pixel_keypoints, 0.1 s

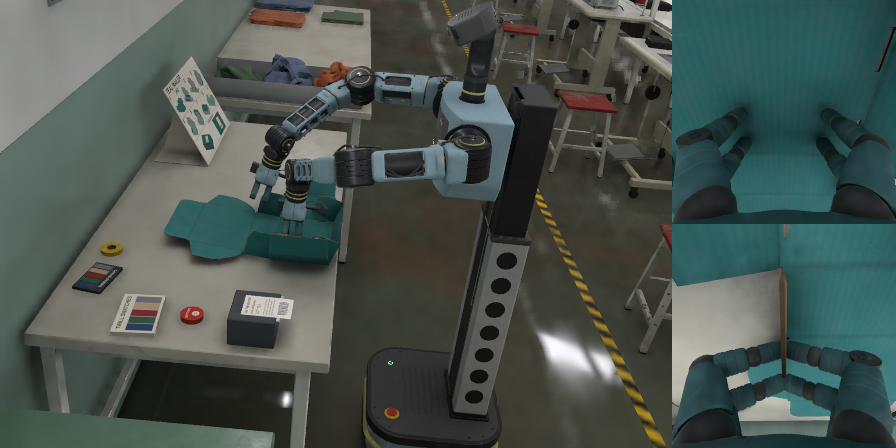R -242 -68 2109, -35 81 46, -5 48 -88, 0, tips 19 -7 108, 19 7 108, -19 6 108, -19 -6 108. L -130 45 1986, -13 86 49, -5 48 -87, 75, tips 18 46 131, 19 -46 131, -19 -46 131, -19 46 131. Base. Camera 1807, 8 -87 -48

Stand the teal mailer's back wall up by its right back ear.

R439412497426459497426464497t500504497i500493495m500494496r500506496 L459474504452543500456514506t499503500i500489500m500500500r500500500 B500500500
